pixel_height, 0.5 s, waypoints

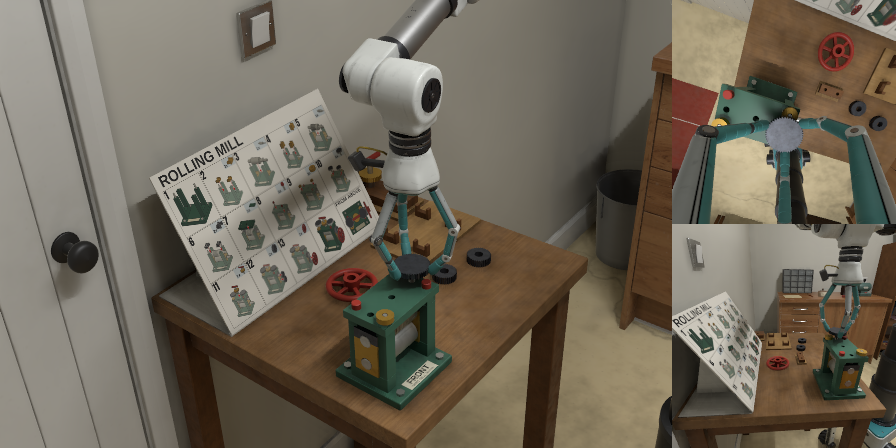R 71 796 1118, 0 100 0, 78 0 62, 49, tips 0 -31 199, 28 15 199, -25 16 199. Base. Camera 972, -3 54 84, 100 6 0

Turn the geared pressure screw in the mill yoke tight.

R410264176500563501485t500515497i476492494m517484494 B500500500
